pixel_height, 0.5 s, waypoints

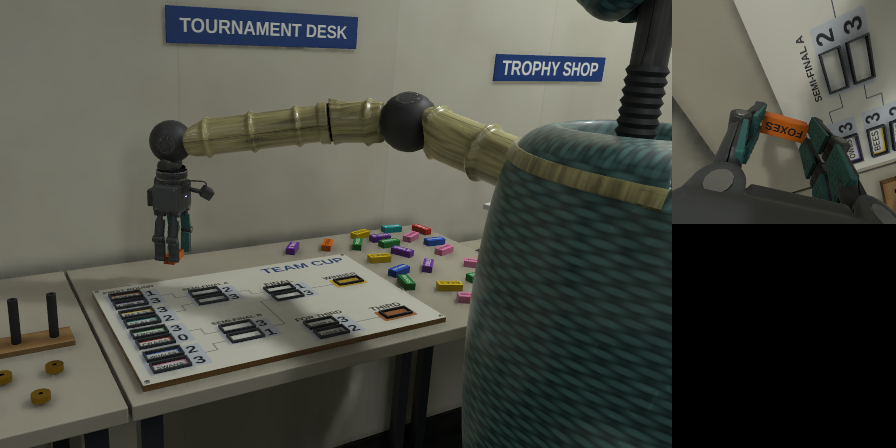R -324 474 1308, 0 100 0, -15 0 -99, 55. Base. Camera 545, 2 29 96, 100 -5 0

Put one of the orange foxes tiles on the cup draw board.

R131265062499589500489 B500500501
